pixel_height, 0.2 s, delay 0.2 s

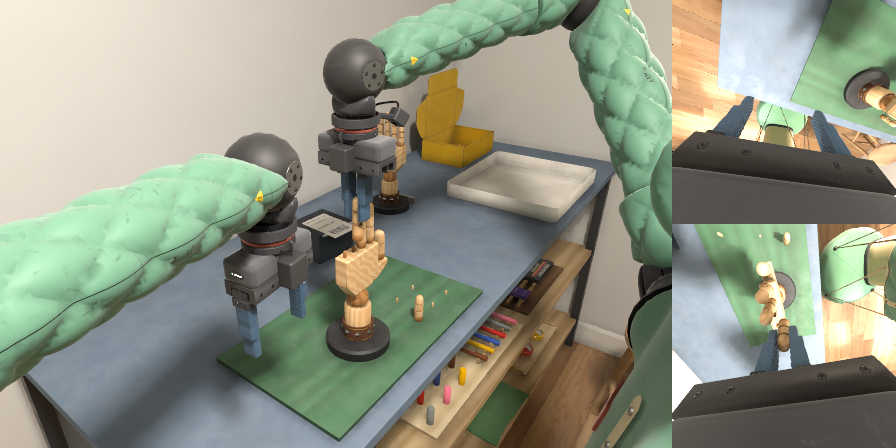R 24 323 704, 1 100 0, 77 -1 -63, 15. L -87 398 519, 0 100 0, 54 0 84, 81. Camera 603, -1 44 90, 100 3 0

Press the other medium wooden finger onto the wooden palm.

R352214267500500501485 L276325206
